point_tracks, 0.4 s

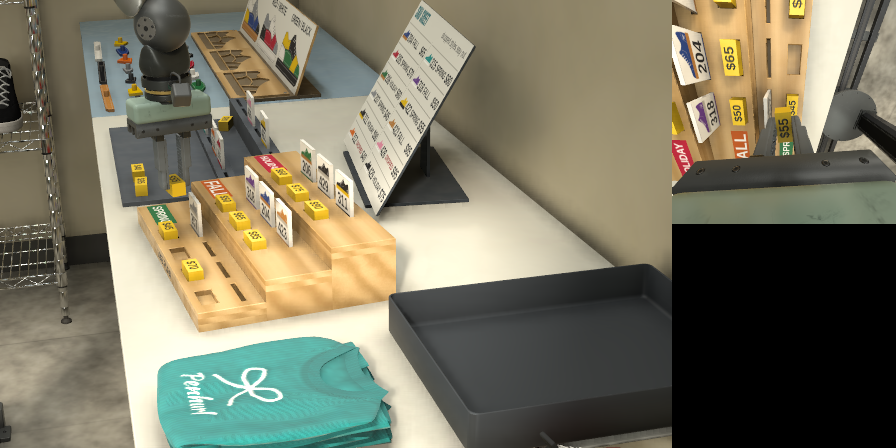R -233 -65 1612, 2 93 36, -90 18 -40, 19. Base. Camera 612, -2 -94 -35
0: (166.9, 96.3, 1.569)
1: (186.1, 175.5, 1.620)
2: (160.1, 179.8, 1.604)
base: (0.000, 0.000, 0.000)

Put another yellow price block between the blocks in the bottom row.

0: (169.7, 135.0, 1.516)
1: (187.7, 216.3, 1.564)
2: (164.6, 219.7, 1.553)
